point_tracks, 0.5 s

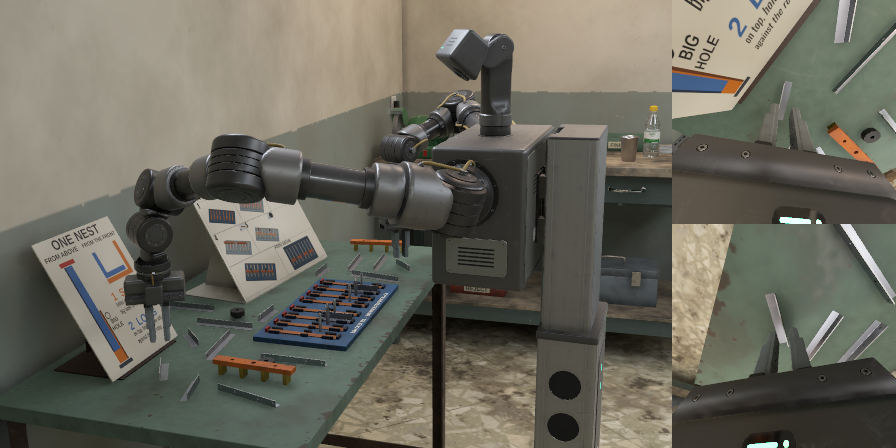R 177 79 2186, 3 97 25, -92 12 -37, 16. L -344 216 1562, 4 97 25, 99 -8 14, 16. Base. Camera 655, -3 -97 -24
0: (399.3, 209.0, 2.157)
1: (405.6, 250.9, 2.193)
2: (393.8, 252.7, 2.180)
10: (153.0, 275.2, 1.532)
11: (168.4, 332.7, 1.565)
12: (149.6, 334.5, 1.560)
base: (0.000, 0.000, 0.000)

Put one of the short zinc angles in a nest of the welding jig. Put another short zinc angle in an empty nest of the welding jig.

0: (399.3, 209.0, 2.156)
1: (405.6, 250.8, 2.192)
2: (393.8, 252.6, 2.179)
10: (152.8, 293.0, 1.541)
11: (167.6, 350.0, 1.574)
12: (148.9, 351.7, 1.568)
